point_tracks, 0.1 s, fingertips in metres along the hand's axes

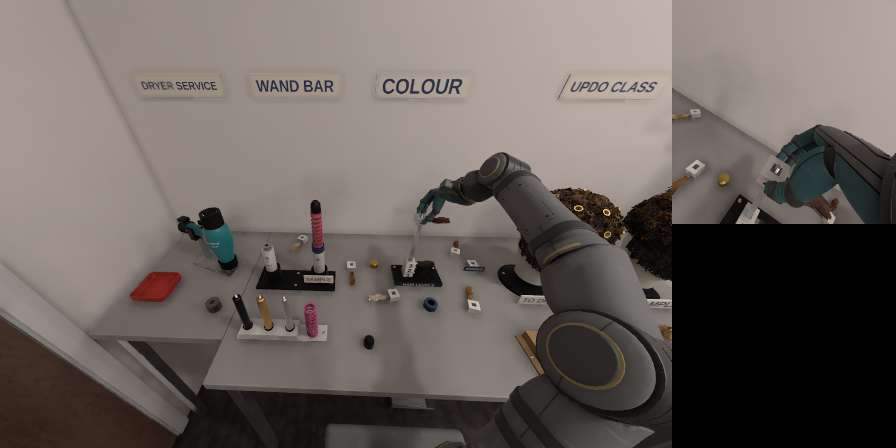R 237 -20 610, -38 75 55, 4 -58 81, 25, tips 12 21 104, 18 59 105, 3 59 105. Base. Camera 577, 0 -82 -58
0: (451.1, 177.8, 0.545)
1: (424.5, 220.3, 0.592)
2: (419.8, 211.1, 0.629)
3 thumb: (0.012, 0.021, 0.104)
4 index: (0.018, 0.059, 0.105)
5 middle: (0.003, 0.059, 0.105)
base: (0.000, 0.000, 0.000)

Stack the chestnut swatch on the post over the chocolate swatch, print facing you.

0: (445.1, 196.6, 0.574)
1: (419.5, 234.0, 0.628)
2: (416.6, 227.5, 0.652)
3 thumb: (0.013, 0.033, 0.101)
4 index: (0.018, 0.050, 0.103)
5 middle: (0.003, 0.055, 0.104)
